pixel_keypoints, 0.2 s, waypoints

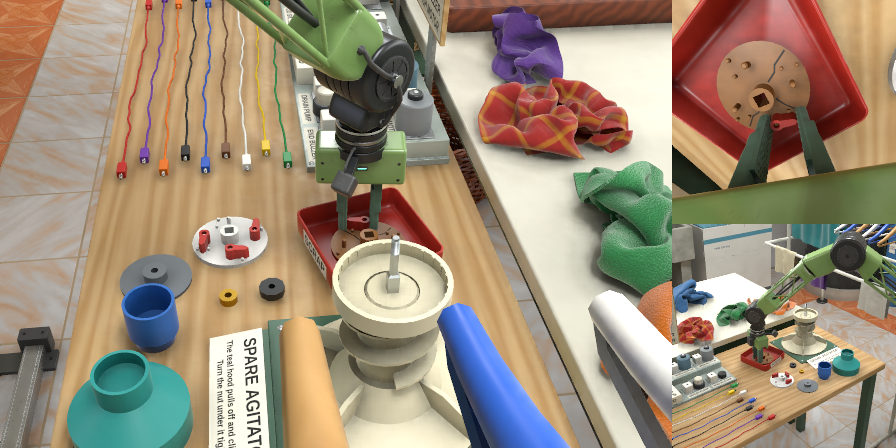R 30 3 1021, -1 77 64, -100 -1 0, 30. Camera 665, 1 -77 -64

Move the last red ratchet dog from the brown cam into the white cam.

R523382493538493494504493494
